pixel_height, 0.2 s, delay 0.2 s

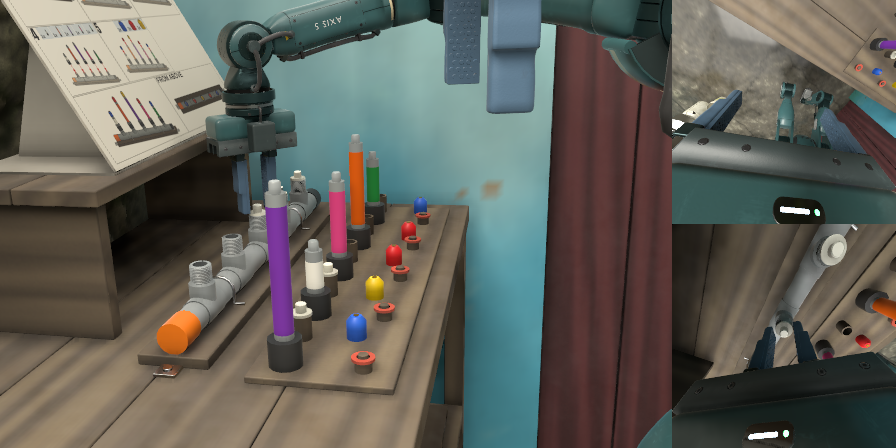R -118 266 984, 0 100 0, 88 0 48, 26. L 77 43 407, 0 100 0, -2 0 100, 110. Base. Camera 365, -1 29 96, 100 4 0

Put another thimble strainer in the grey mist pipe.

R257188118 B500500500
